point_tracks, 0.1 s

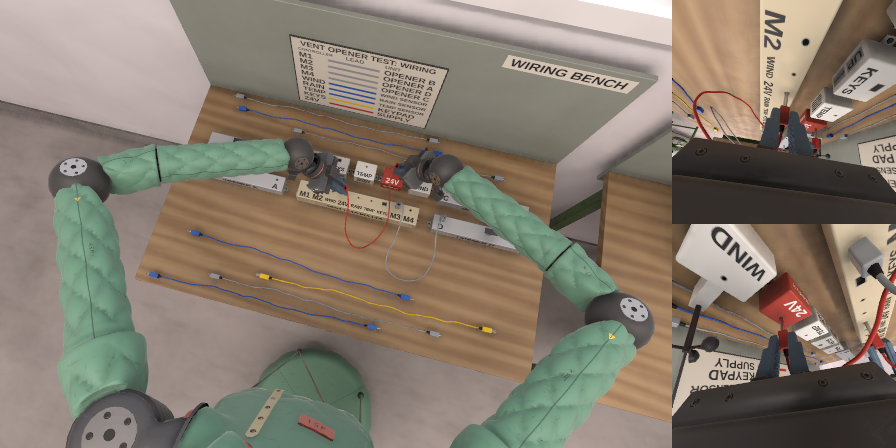R 193 -167 1271, -45 -14 88, -65 73 -21, 13. L 19 -108 1250, 58 36 73, 25 -93 27, 13. Base. Camera 1265, 0 -28 -96
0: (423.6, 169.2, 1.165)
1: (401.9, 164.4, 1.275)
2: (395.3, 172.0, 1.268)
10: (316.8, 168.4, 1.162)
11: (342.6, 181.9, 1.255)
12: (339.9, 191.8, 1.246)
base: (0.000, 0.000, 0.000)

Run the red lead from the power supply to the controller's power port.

0: (423.5, 169.2, 1.165)
1: (400.5, 165.9, 1.273)
2: (396.5, 170.5, 1.269)
10: (316.7, 168.5, 1.163)
11: (341.9, 184.0, 1.253)
12: (340.3, 190.0, 1.248)
